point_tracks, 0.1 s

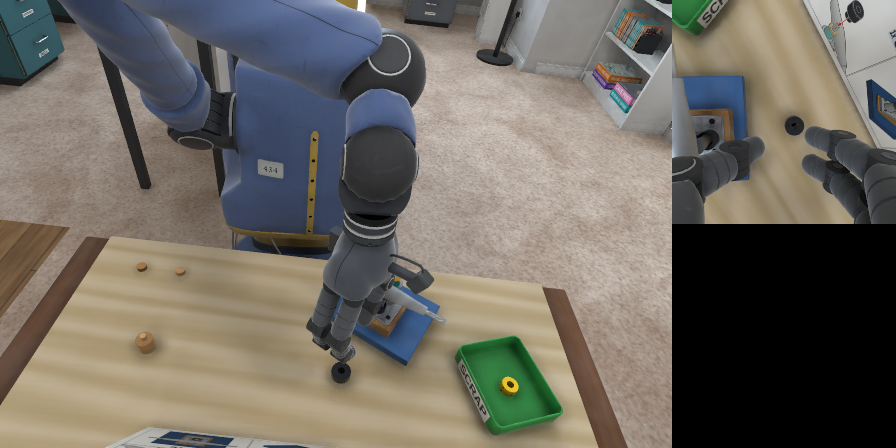R 24 145 585, -7 78 62, -61 46 -64, 38, tips 0 -31 177, 15 30 178, -15 29 178. Camera 625, 8 -72 -69
0: (361.6, 265.1, 0.511)
1: (363.6, 314.2, 0.604)
2: (339.5, 339.7, 0.567)
3: (0.000, -0.031, 0.177)
4: (0.015, 0.030, 0.178)
5: (-0.015, 0.029, 0.178)

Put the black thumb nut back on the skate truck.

0: (355.5, 302.4, 0.518)
1: (358.0, 339.2, 0.617)
2: (332.9, 366.5, 0.582)
3: (0.000, -0.030, 0.176)
4: (0.015, 0.029, 0.178)
5: (-0.015, 0.029, 0.179)
